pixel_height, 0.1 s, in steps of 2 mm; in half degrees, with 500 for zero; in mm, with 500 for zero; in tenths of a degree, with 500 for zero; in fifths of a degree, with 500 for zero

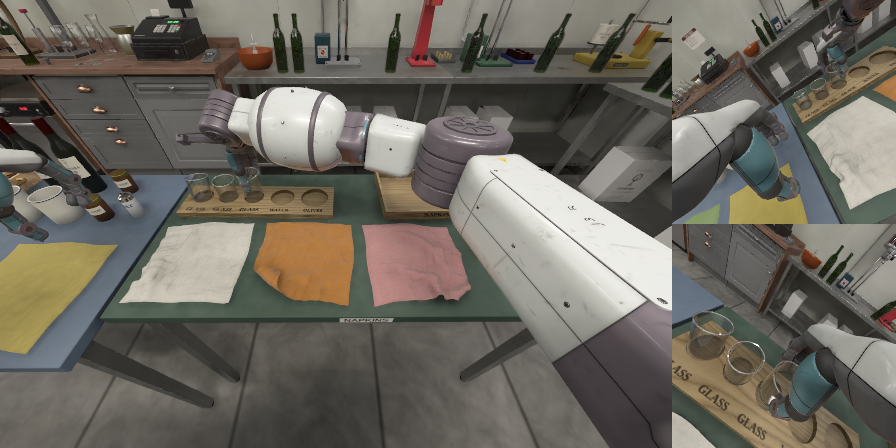R -264 424 604, -1 100 0, -13 0 99, 54, tips 22 18 153, 34 91 154, 9 93 154. L -530 314 331, 0 100 0, -1 0 -100, 72, tips 22 -12 153, 34 -104 155, 9 -104 155. Base. Head 0 46. Camera 1334, 0 72 70, 100 0 0

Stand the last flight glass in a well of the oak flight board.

R248178453500500500485t501523496i499489498m500489497 L056213510500500500499t500500500i500499500 B500500500
